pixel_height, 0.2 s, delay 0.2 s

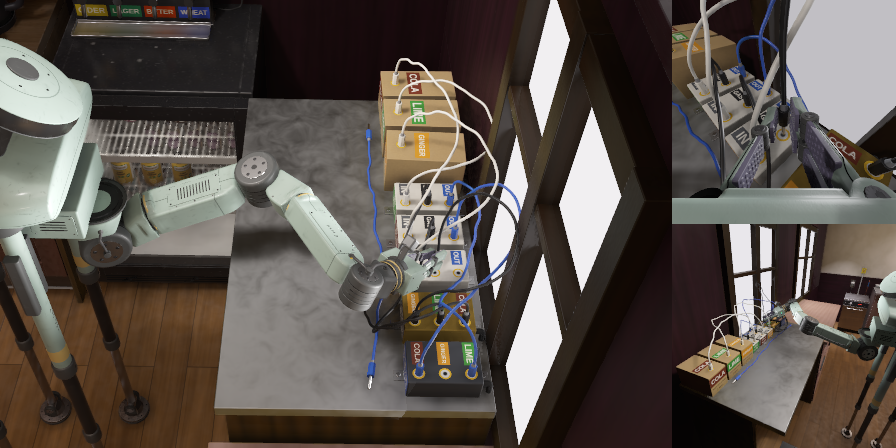R 238 1309 1096, 65 40 64, 71 -1 -71, 15. Base. Camera 1433, 2 74 67, 100 -3 0

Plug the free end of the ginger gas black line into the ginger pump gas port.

R432257120501500499485 B500500500
